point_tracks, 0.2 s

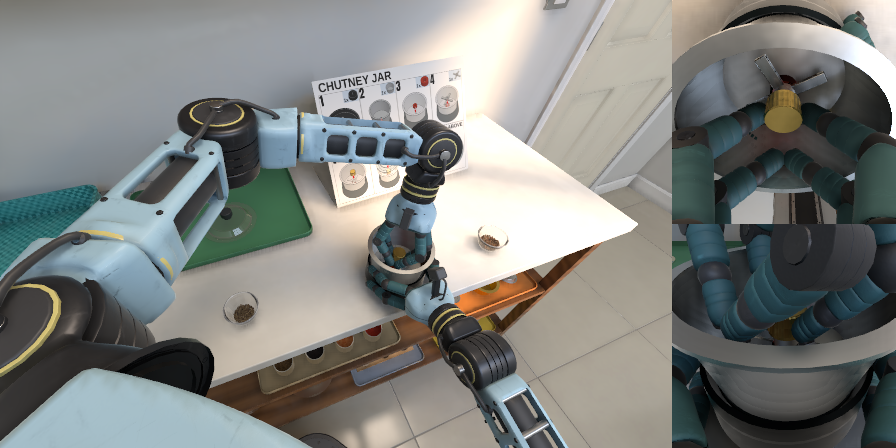R 129 91 604, -37 -47 80, 92 -29 26, 103, tips 18 -57 133, 19 62 132, -19 66 131, -19 -64 132. L 118 65 570, -14 84 53, 89 34 -31, 19, tips 19 17 130, 19 -18 131, -19 -7 127, -19 8 127. Base. Head 32 48. Camera 545, 0 -67 -74
0: (435.5, 309.2, 0.508)
1: (371.1, 277.8, 0.588)
2: (423.3, 258.2, 0.619)
3: (0.018, -0.057, 0.133)
4: (0.019, 0.062, 0.132)
5: (-0.019, 0.066, 0.131)
6: (-0.019, -0.064, 0.132)
10: (413.5, 202.3, 0.506)
11: (405.7, 260.5, 0.564)
12: (386.6, 252.9, 0.576)
13: (0.019, 0.017, 0.130)
14: (0.019, -0.018, 0.131)
15: (-0.019, -0.007, 0.127)
16: (-0.019, 0.008, 0.127)
base: (0.000, 0.000, 0.000)
head: (0.566, 0.838)

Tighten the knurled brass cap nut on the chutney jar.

0: (435.0, 309.1, 0.509)
1: (374.0, 276.7, 0.591)
2: (419.9, 259.4, 0.619)
3: (0.018, -0.031, 0.135)
4: (0.020, 0.027, 0.136)
5: (-0.018, 0.021, 0.136)
6: (-0.018, -0.021, 0.135)
10: (415.2, 202.7, 0.505)
11: (400.4, 258.9, 0.566)
12: (389.6, 252.8, 0.576)
13: (0.019, 0.007, 0.127)
14: (0.019, -0.001, 0.124)
15: (-0.019, -0.003, 0.125)
16: (-0.019, 0.004, 0.125)
head: (0.563, 0.836)
